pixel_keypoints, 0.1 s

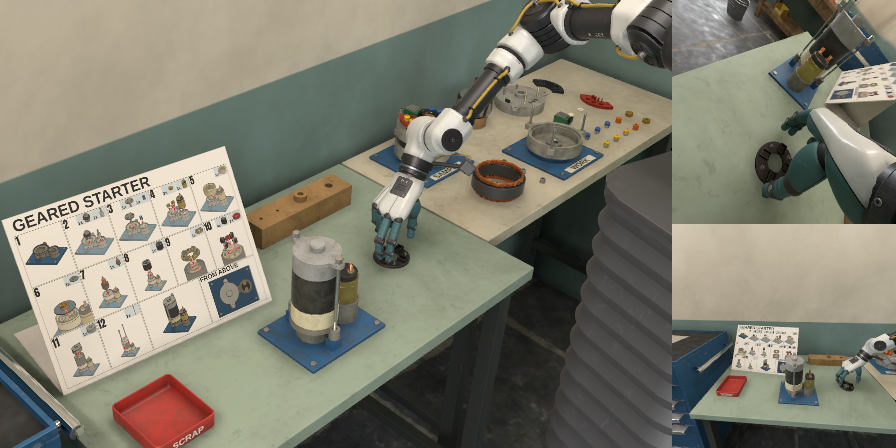R 123 39 1870, -6 83 55, -56 43 -70, 84, tips 15 -3 124, 24 96 125, 7 96 125, -10 40 66, -22 39 60. Base. Camera 1107, 5 -83 -56

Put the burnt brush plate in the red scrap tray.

R562445504570507503544538506t500500500i500500500m500500500r500500500l500500500 B500500500
